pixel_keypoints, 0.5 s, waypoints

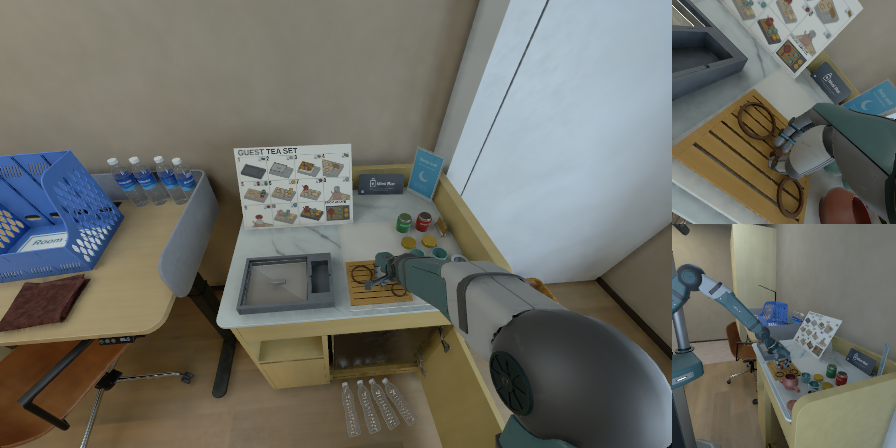R 139 170 771, 2 71 70, -8 -70 71, 16, tips 15 31 125, 23 63 126, 7 62 125. Base. Head 60 45. Camera 695, 0 -71 -70

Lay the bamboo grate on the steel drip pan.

R548545503544585510542577495t500503499i500490500m499496500 B500500500 E499500
